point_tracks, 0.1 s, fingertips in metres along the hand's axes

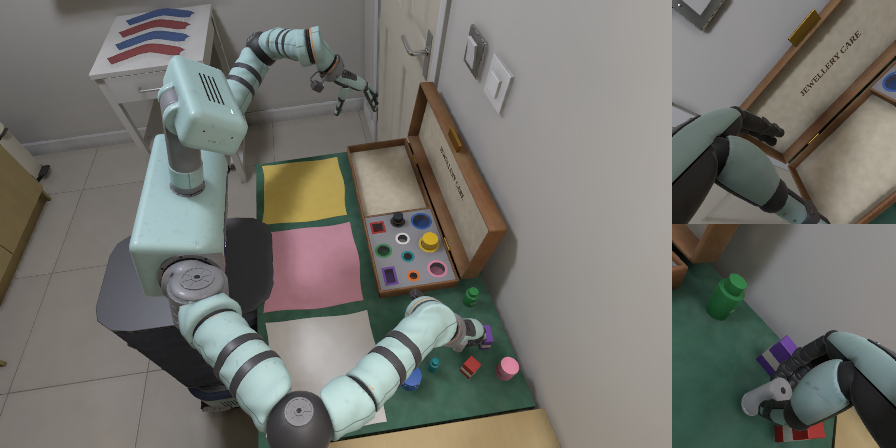R 274 253 831, 7 59 80, 99 -15 2, 17, tips 13 23 105, 18 54 105, 3 53 106. L 52 -299 998, 6 60 80, -99 14 -3, 81, tips 13 10 103, 18 -89 104, 3 -90 105. Base. Camera 883, -7 -60 -80
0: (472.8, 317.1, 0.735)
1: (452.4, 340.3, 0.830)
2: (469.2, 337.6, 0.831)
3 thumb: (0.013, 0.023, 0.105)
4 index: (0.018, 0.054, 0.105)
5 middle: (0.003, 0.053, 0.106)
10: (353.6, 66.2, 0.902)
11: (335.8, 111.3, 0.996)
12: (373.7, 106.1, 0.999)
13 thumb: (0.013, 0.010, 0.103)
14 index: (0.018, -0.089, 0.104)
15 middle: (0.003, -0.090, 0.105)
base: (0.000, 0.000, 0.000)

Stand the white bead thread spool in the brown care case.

0: (475.3, 311.4, 0.715)
1: (457.5, 335.3, 0.811)
2: (467.8, 333.6, 0.811)
3 thumb: (0.014, 0.035, 0.101)
4 index: (0.018, 0.045, 0.102)
5 middle: (0.003, 0.048, 0.104)
10: (353.5, 66.1, 0.902)
11: (335.8, 111.3, 0.996)
12: (373.7, 106.0, 0.999)
